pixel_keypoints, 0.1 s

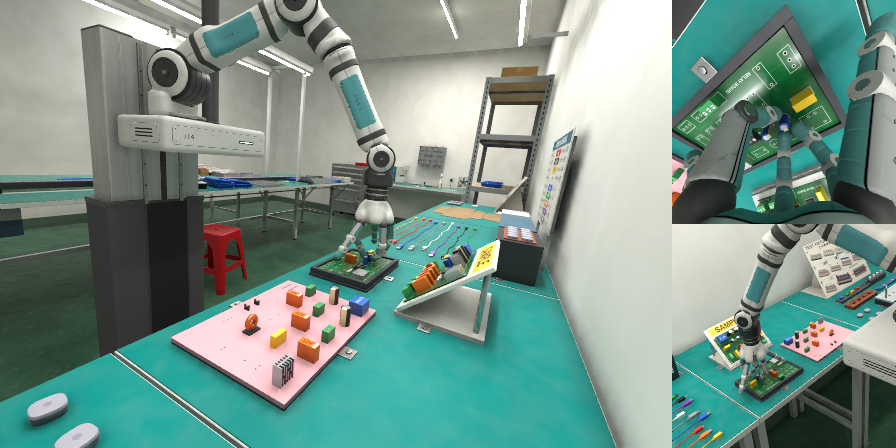R 92 82 813, -8 98 19, 86 17 -48, 20, tips 0 -18 146, 110 -36 132, 10 15 146, -11 15 146, -113 -36 129. Base. Camera 275, 9 -97 -22

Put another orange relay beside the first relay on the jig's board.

R539467487524529496543536486t500491500i503499497m505507500r495507500l501500501 B500500500
